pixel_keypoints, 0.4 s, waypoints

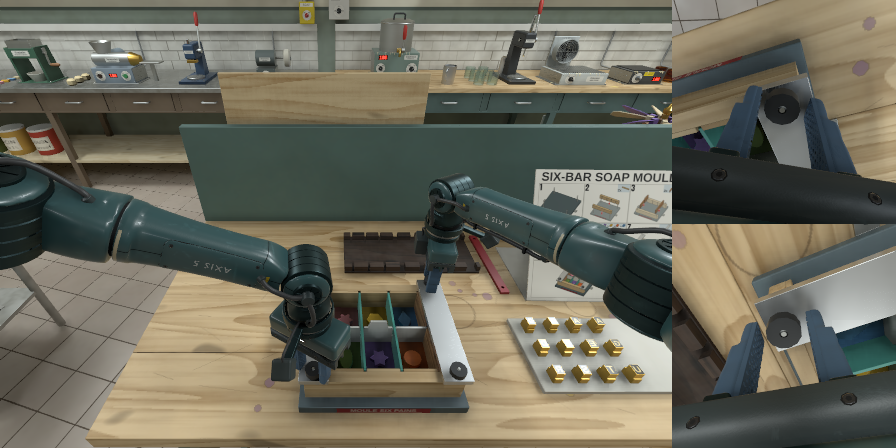R 199 116 687, 0 81 58, -14 58 -80, 36. L -38 232 529, 0 81 59, -86 -30 41, 36. Base. Head 0 36. Camera 594, 0 -81 -59

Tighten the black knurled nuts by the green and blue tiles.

R604513499582570491604591509 L472642500459721463492704537 B500500500
